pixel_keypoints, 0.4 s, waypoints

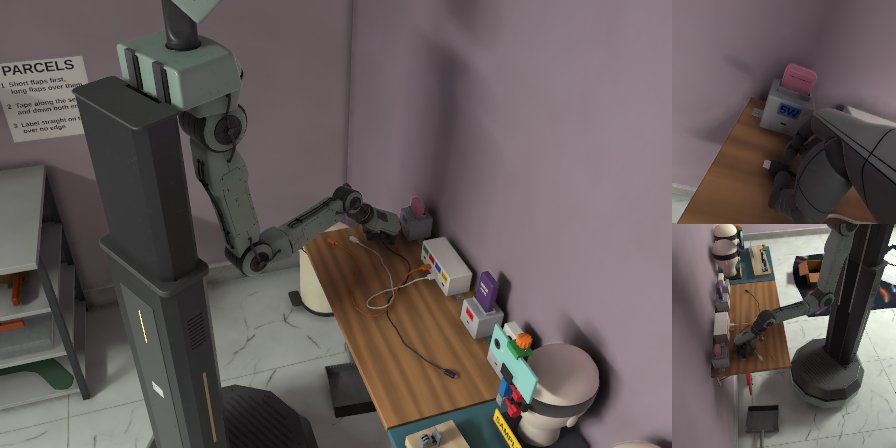R 148 48 1995, -2 61 79, 100 -6 7, 3, tips 23 40 128, 25 71 130, 8 53 77, -13 51 68. Base. Camera 1244, 2 -80 -60

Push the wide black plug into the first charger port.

R536478477535515479539516477t499505498i500494497m500501499r500501499 B500500500
